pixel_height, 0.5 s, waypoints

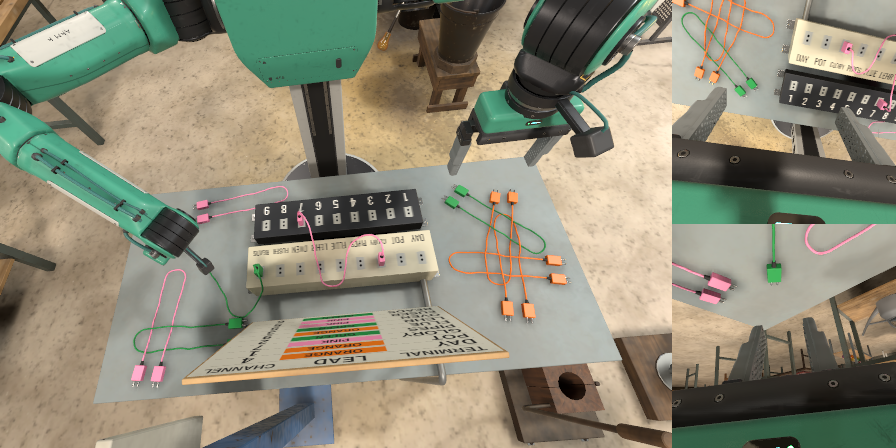R -439 655 289, -53 80 28, -47 0 -88, 38. L 214 402 295, 0 100 0, -100 0 -9, 110. Camera 818, -6 90 44, 100 7 0

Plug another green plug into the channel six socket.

R178243044525521539500 L492160416
